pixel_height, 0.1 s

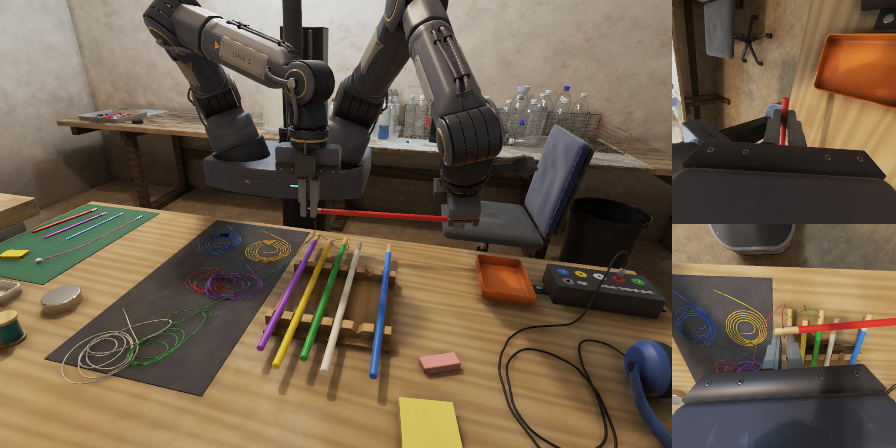R -45 279 630, 0 100 -4, 99 0 -11, 7. L 234 285 613, 24 80 55, -9 58 -81, 9. Camera 368, 1 44 90, 100 -2 0

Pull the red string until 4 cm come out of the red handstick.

R308209090500500500497 L458218084500500500497
